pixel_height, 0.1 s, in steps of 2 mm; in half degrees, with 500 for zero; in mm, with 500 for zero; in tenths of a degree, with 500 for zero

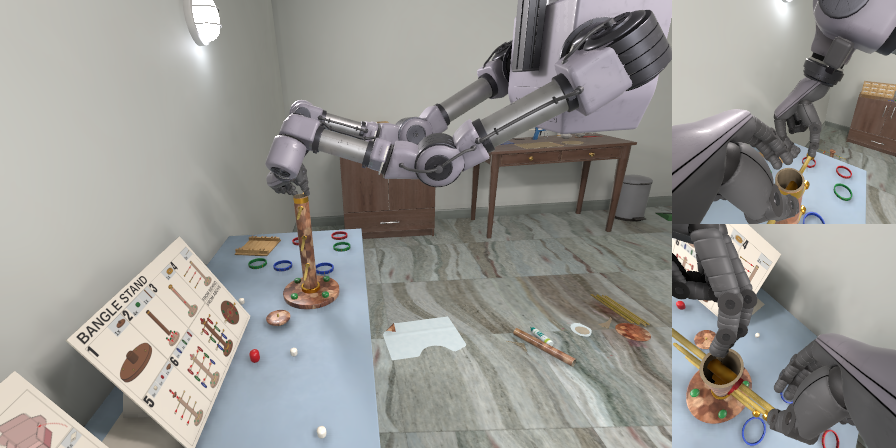R -134 301 1086, 34 94 -1, -94 34 -6, 19, tips 15 30 124, 22 63 125, 5 64 125, -11 40 66, -27 37 60. L -117 264 981, 35 74 57, 72 18 -67, 35, tips 8 -21 125, 22 -69 125, 5 -74 127, -11 -40 66, -27 -38 60. Base. Camera 1380, -3 36 93, 100 7 0

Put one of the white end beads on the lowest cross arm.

R299189539t500499500i500500500m500500500r500500500l500500500 L301190559493493501495t506497499i500499500m500505499r500500500l500500500 B500500500
